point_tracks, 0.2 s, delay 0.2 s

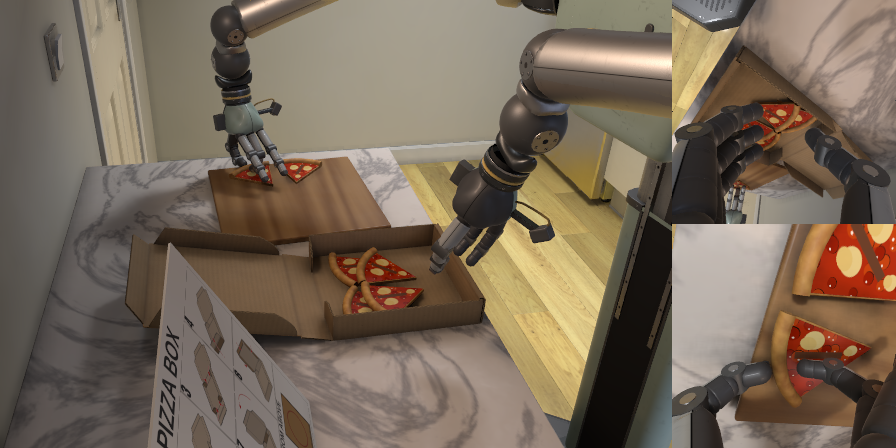R -185 -114 1455, 10 92 38, 62 24 -75, 21, tips 0 -20 128, 23 102 129, 0 19 130, -23 102 129. L 160 42 954, -30 69 66, -65 36 -67, 40, tips 0 30 145, 23 -28 147, 0 -28 146, -23 -28 147. Base. Camera 667, 1 -86 -51
0: (238.7, 114.0, 1.410)
1: (242.6, 167.7, 1.471)
2: (252.7, 171.2, 1.440)
3: (0.000, -0.020, 0.128)
4: (0.023, 0.102, 0.129)
5: (0.000, 0.019, 0.130)
6: (-0.023, 0.102, 0.129)
10: (488.6, 191.0, 0.875)
11: (438.1, 261.8, 0.934)
12: (461.0, 245.0, 0.975)
13: (0.000, 0.030, 0.145)
14: (0.023, -0.028, 0.147)
15: (0.000, -0.028, 0.146)
16: (-0.023, -0.028, 0.147)
base: (0.000, 0.000, 0.000)

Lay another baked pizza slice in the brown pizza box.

0: (239.1, 115.8, 1.412)
1: (244.4, 169.8, 1.469)
2: (252.3, 172.5, 1.445)
3: (0.000, -0.016, 0.129)
4: (0.023, 0.102, 0.130)
5: (0.000, 0.013, 0.130)
6: (-0.023, 0.102, 0.130)
10: (488.1, 191.1, 0.875)
11: (437.6, 261.9, 0.934)
12: (460.7, 245.0, 0.975)
15: (0.000, -0.028, 0.147)
